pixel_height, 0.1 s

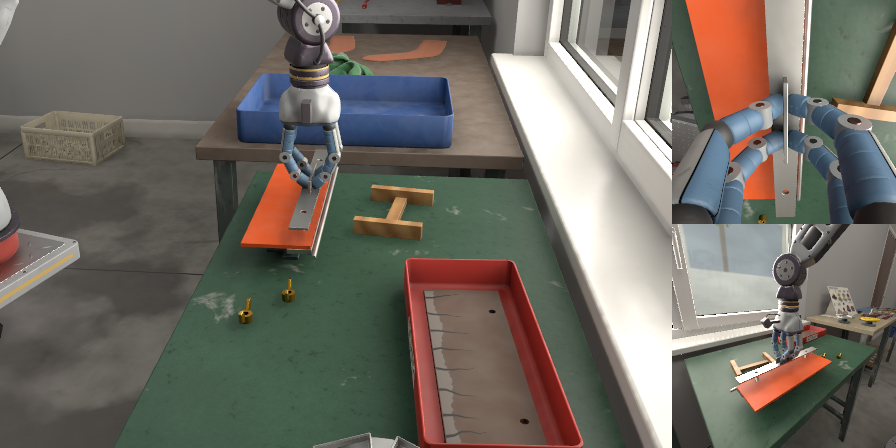R -38 443 1149, 1 100 1, 100 -1 -8, 0, tips 19 -5 146, 18 8 146, -18 8 146, -18 -6 145. Base. Camera 532, 0 42 91, 100 0 0

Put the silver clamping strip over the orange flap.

R310176086500500500500t500527482i500463474m500463474r500534476 B500500500
